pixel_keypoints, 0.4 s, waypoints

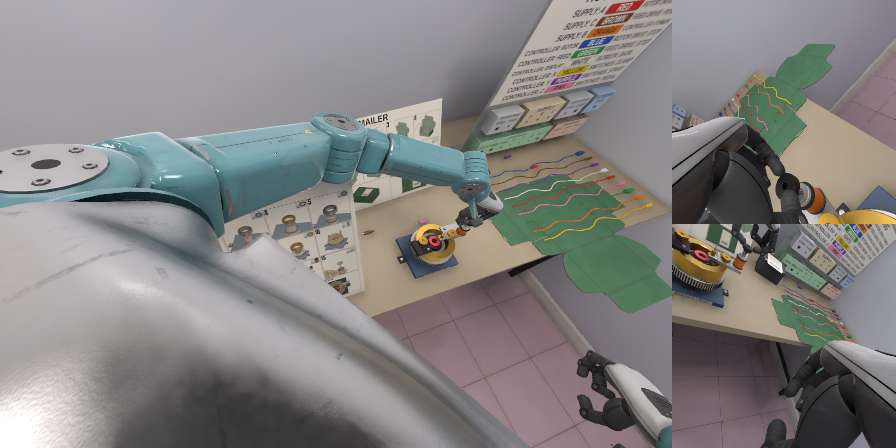R 449 301 415, 0 53 85, 46 -75 47, 16, tips 16 25 107, 17 69 107, 6 43 74. L 370 -5 619, -1 52 86, -98 17 -11, 10, tips 17 -29 106, 18 -65 108, 7 -43 69. Base. Head 39 58. Camera 673, 0 -53 -85

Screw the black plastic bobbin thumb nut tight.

R817751500740753503739727497i501499500m500500500 L657455501629503490634490510t500503500i500497500m500500502 B500500500
